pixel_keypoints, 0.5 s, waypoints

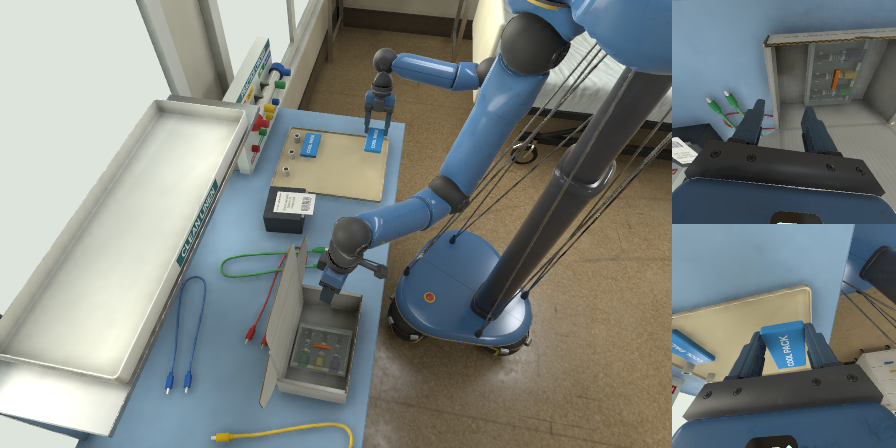R 137 -318 1393, -7 82 57, 98 16 -11, 55. L -11 151 973, -18 57 80, -40 70 -59, 52. Base. Camera 1860, 1 -58 -81

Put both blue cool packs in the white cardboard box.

R544306500530357499549361500 L506463610487509616511485602 B500500500
